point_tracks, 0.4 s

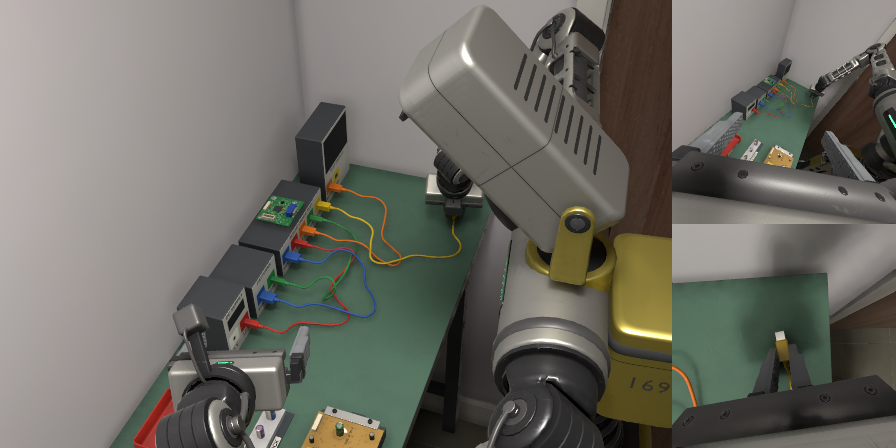R 244 -26 1599, 13 41 90, 98 8 -18, 15. L -96 132 878, 11 -28 95, 99 -6 -13, 110. Base. Camera 1071, -6 -75 -66
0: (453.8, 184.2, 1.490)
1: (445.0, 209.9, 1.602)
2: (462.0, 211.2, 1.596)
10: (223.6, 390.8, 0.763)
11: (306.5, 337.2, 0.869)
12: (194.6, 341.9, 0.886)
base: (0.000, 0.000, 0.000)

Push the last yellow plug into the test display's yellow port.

0: (446.4, 161.6, 1.471)
1: (435.2, 190.3, 1.580)
2: (444.9, 189.4, 1.581)
10: (223.6, 391.3, 0.763)
11: (306.5, 337.6, 0.869)
12: (194.5, 342.3, 0.886)
